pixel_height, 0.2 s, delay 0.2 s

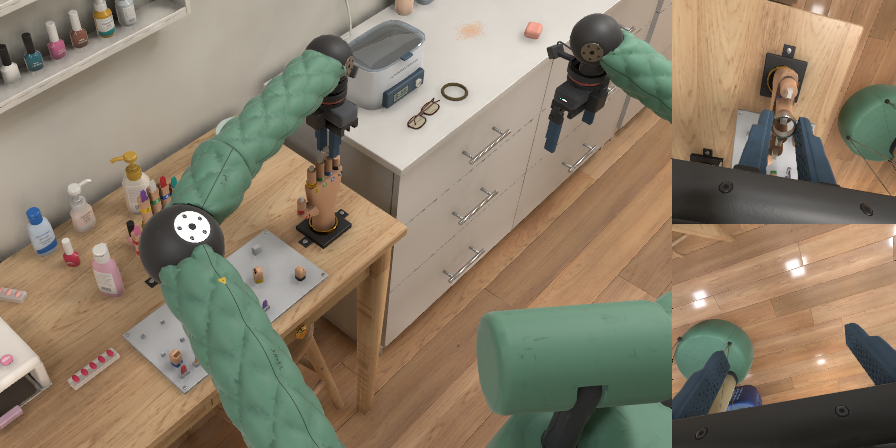R 457 1046 1207, 0 100 0, 73 0 68, 110. L -6 1095 1210, 0 100 0, 72 0 -69, 22. Base. Camera 1313, 1 74 68, 100 -1 0

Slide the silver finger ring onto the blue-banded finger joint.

R569130267500500500500 L327152202500499500478
